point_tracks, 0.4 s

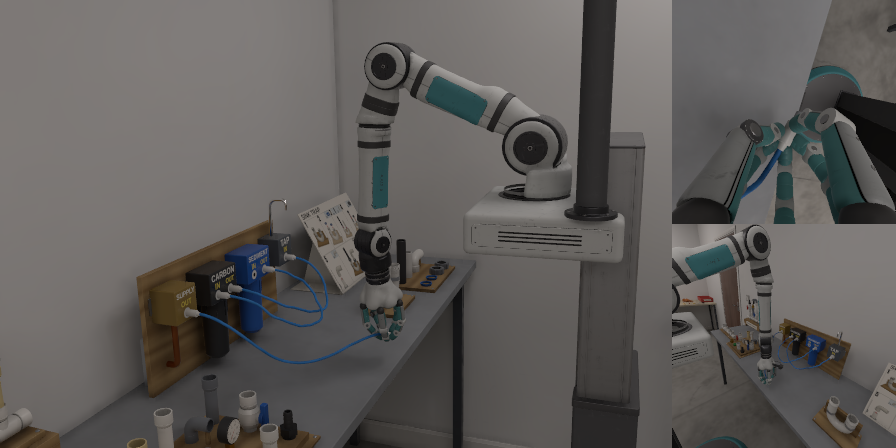R 126 274 1677, 15 93 34, 48 24 -85, 11, tips 0 -12 147, 22 -7 145, 9 12 147, -7 12 145, -12 -4 146. Base. Camera 711, -4 -98 -22
0: (379.0, 289.6, 1.636)
1: (381.9, 330.1, 1.690)
2: (388.7, 334.8, 1.664)
3: (0.000, -0.012, 0.147)
4: (0.022, -0.007, 0.145)
5: (0.009, 0.012, 0.147)
6: (-0.007, 0.012, 0.145)
7: (-0.012, -0.004, 0.146)
base: (0.000, 0.000, 0.000)

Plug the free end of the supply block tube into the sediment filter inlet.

0: (368.0, 271.9, 1.631)
1: (358.1, 309.3, 1.701)
2: (379.5, 317.1, 1.667)
3: (0.000, 0.027, 0.112)
4: (-0.022, 0.007, 0.102)
5: (-0.021, -0.028, 0.092)
6: (0.018, -0.026, 0.097)
7: (0.032, 0.011, 0.095)
